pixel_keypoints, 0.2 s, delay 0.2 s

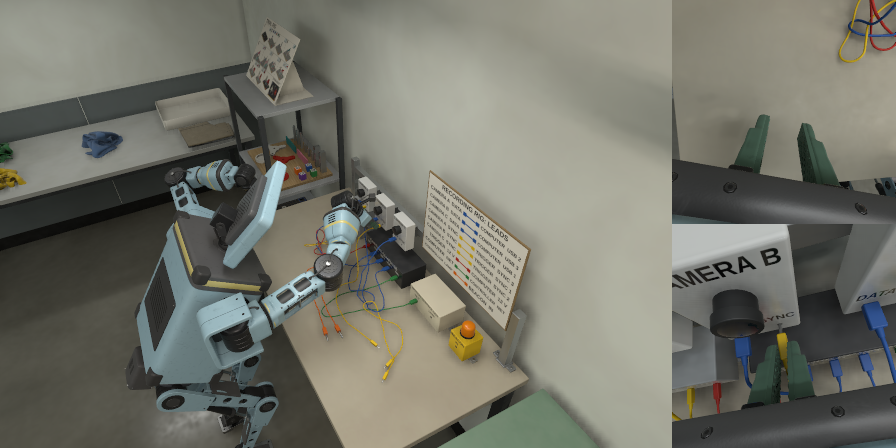R 152 3 1803, 61 40 69, 44 55 -71, 9. L -287 -53 1945, 37 68 63, 19 61 -77, 31. Base. Camera 1310, -4 -78 -63

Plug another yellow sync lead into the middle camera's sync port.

R521480500537497498540501503 L419450500
